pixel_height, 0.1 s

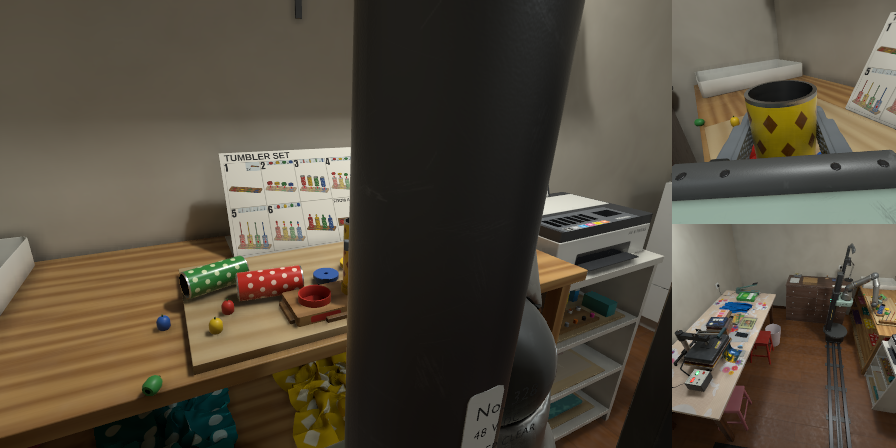R 32 269 691, -100 -1 9, 9 -1 100, 57. Base. Camera 419, 0 33 95, 100 -1 0

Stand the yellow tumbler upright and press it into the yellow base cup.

R350241143500500500490 B500500500
